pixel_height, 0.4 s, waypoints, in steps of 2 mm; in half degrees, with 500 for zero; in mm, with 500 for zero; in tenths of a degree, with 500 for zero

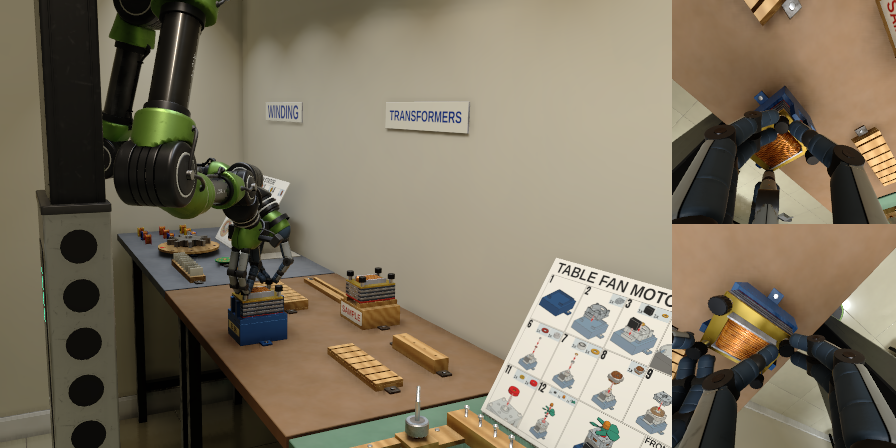R -193 388 1403, -5 100 1, -36 -1 -93, 12, tips 0 -15 146, 12 14 146, -12 14 147. L -148 388 1493, -2 100 -4, 95 1 -31, 11, tips 0 14 146, 12 -14 147, -12 -14 147. Base. Camera 1340, 0 17 98, 100 -2 0

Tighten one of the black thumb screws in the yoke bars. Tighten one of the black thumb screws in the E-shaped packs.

R245286475500533500488t500506498i500495499m500493498 L269276475500534501489t500492497i500505498m500506498 B500500500
